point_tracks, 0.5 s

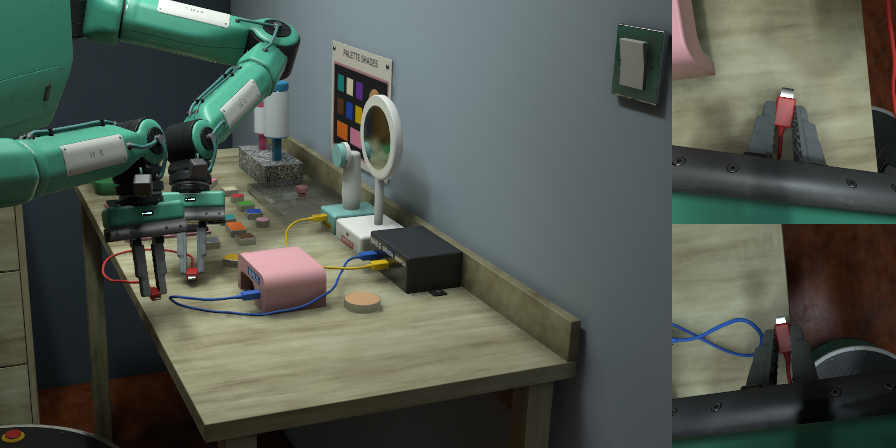R -265 92 1431, 13 99 -1, -90 12 -41, 13. L -233 69 1604, 5 98 -19, -99 3 -11, 17. Base. Camera 578, 2 -95 -30
0: (141.0, 204.3, 1.432)
1: (163.1, 284.7, 1.438)
2: (140.9, 288.1, 1.424)
10: (189.7, 193.6, 1.627)
11: (179.8, 266.1, 1.602)
12: (202.6, 265.3, 1.606)
base: (0.000, 0.000, 0.000)

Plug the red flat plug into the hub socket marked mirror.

0: (124.7, 149.8, 1.412)
1: (145.3, 231.6, 1.418)
2: (132.0, 233.8, 1.408)
10: (194.7, 160.2, 1.626)
11: (201.3, 231.8, 1.604)
12: (213.2, 230.2, 1.612)
